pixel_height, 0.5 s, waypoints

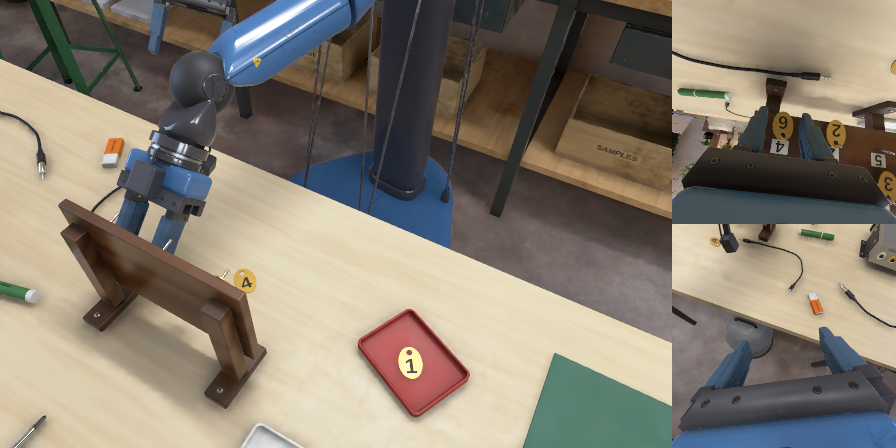R -239 463 757, -22 71 -67, -97 -24 7, 94. L -242 512 386, -37 66 -65, 87 0 -50, 44. Base. Camera 574, 0 76 65, 100 0 0

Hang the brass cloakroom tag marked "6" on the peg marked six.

R187053111 L136255063500500500479
